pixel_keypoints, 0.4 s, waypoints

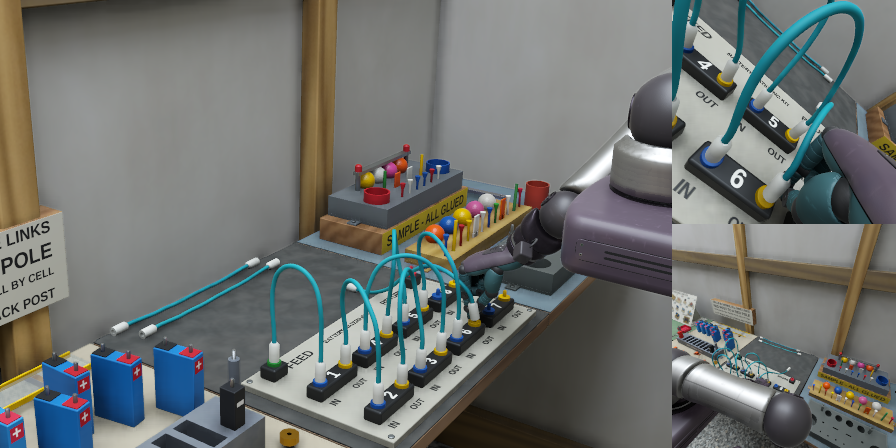R 237 152 1524, -8 92 38, -86 -26 43, 0, tips 8 52 120, 17 52 126, 6 46 64, -10 43 56, -22 41 51. Base. Camera 714, 3 -94 -35

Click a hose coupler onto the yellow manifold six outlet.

R648538497644637496633632496t512526485i508464478m500499499r500500500l500500500 B500500500
